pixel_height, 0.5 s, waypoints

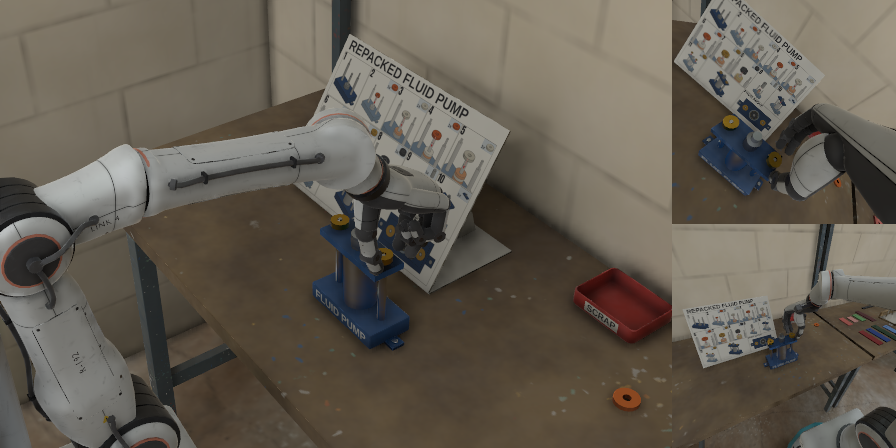R 82 939 1170, 0 100 1, 71 -1 71, 42, tips 21 34 176, 34 98 178, 9 98 178, -14 57 94, -30 55 85. Base. Camera 1104, 0 60 80, 100 0 0

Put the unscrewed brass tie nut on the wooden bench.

R383250165500500500499t501501500i500499500m500499500r499500500l500500500 B500500500
